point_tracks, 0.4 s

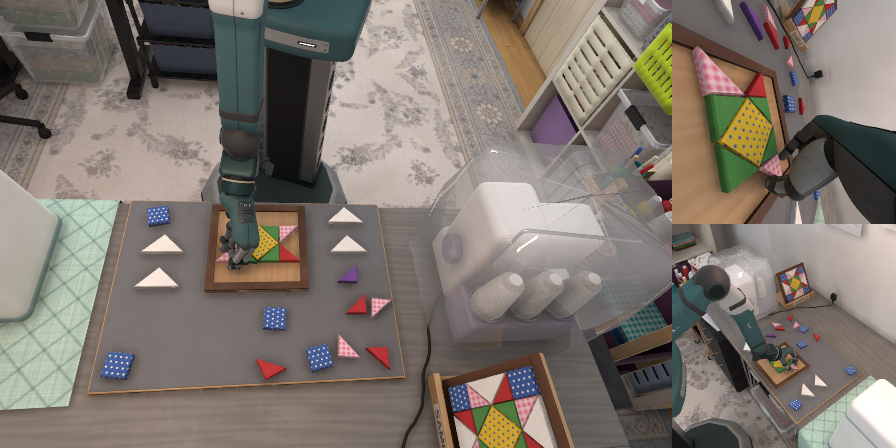R -214 63 817, -53 63 57, 46 78 -42, 16, tips 15 25 125, 15 69 125, 6 44 73. Base. Camera 782, 14 -54 -83
0: (252.5, 216.5, 0.749)
1: (224.4, 247.6, 0.825)
2: (230.8, 262.2, 0.810)
3: (0.015, 0.025, 0.125)
4: (0.015, 0.069, 0.125)
5: (0.006, 0.044, 0.073)
base: (0.000, 0.000, 0.000)

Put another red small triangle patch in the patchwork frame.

0: (254.6, 210.8, 0.722)
1: (227.0, 242.1, 0.802)
2: (234.0, 259.0, 0.785)
3: (0.015, 0.022, 0.125)
4: (0.015, 0.072, 0.125)
5: (0.007, 0.044, 0.074)
